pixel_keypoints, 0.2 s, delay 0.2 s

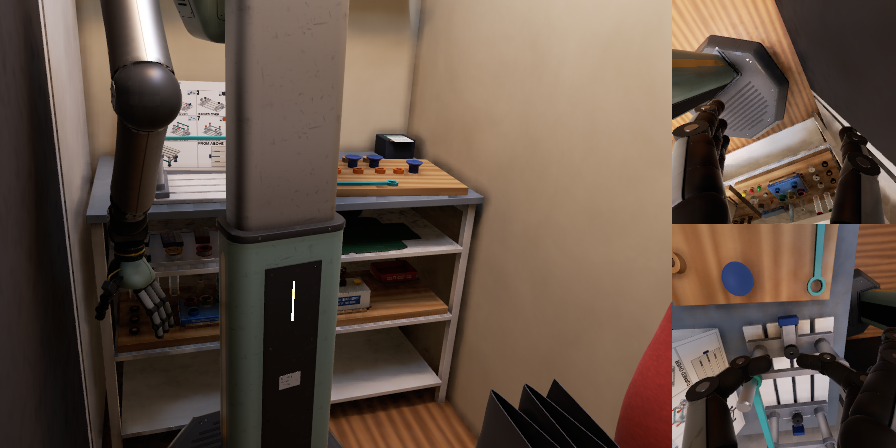R -166 -287 1629, -5 95 32, 28 32 -90, 25, tips 0 -22 129, 23 102 129, 0 21 130, -23 101 131. L -430 202 1175, -8 94 34, -97 -15 18, 126, tips 0 76 145, 23 -74 147, 0 -74 147, -23 -74 147. Base. Camera 1301, 6 -93 -35

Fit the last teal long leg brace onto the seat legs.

R484307506481367506485371501t500500500i500500500m500500500r500502498 L295564500 B500500500
